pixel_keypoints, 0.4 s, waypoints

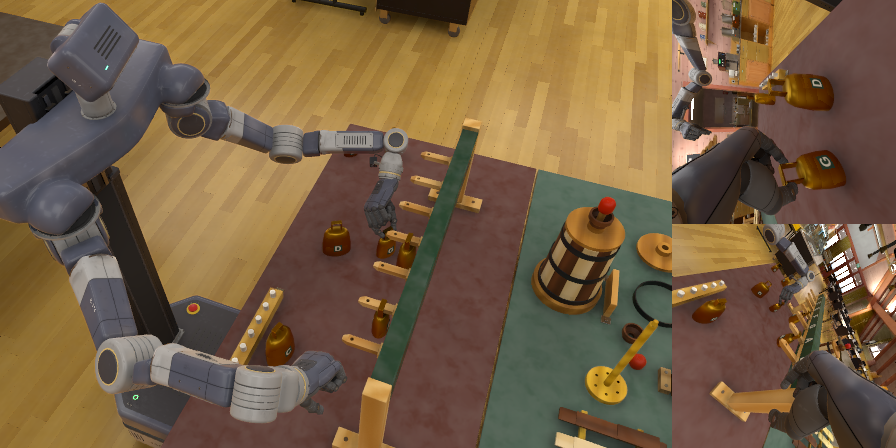R -23 303 1003, 31 71 63, 33 -70 63, 18, tips 15 24 125, 15 70 125, 6 43 74, -10 40 66, -22 39 60. L 139 17 1540, 37 90 24, 81 -44 40, 12, tips 15 -28 124, 16 -67 125, 7 -43 71, -10 -40 63, -21 -39 57. Base. Camera 1256, 0 -66 -75

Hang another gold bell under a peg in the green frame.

R462697500483767502489742498t501499500i500500500m500501500r500500499l500500499 L524445456546502459540508461t501486496i502513496m500500495r500500496l500499496 B500500500
